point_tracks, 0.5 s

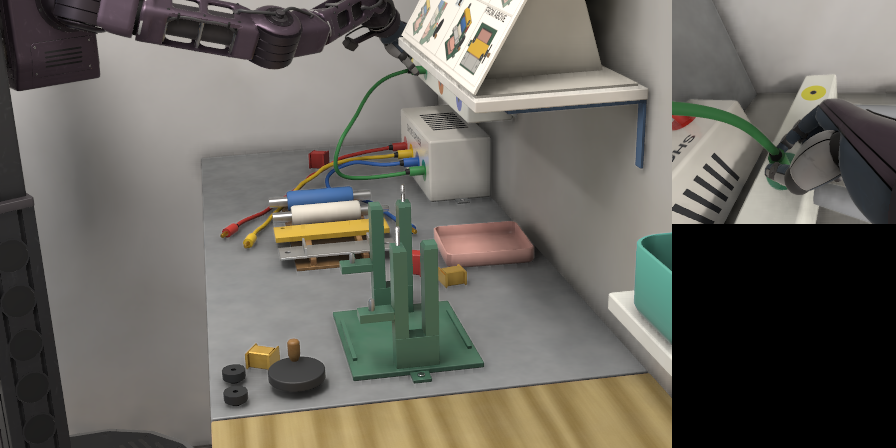R 157 -310 2074, 63 74 22, -1 -27 96, 4, tips 14 27 104, 14 50 105, 6 38 52, -9 36 47, -18 35 43. Base. Camera 1447, -5 -94 -34
0: (376.1, 21.7, 2.048)
1: (414.0, 69.4, 2.063)
2: (413.0, 67.8, 2.086)
3: (0.014, 0.027, 0.104)
4: (0.014, 0.050, 0.105)
5: (0.006, 0.038, 0.052)
6: (-0.009, 0.036, 0.047)
7: (-0.018, 0.035, 0.043)
base: (0.000, 0.000, 0.000)

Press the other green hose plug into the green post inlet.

0: (375.5, 22.2, 2.050)
1: (413.2, 69.9, 2.064)
2: (412.7, 68.6, 2.083)
3: (0.011, 0.027, 0.104)
4: (0.014, 0.049, 0.105)
6: (-0.009, 0.035, 0.047)
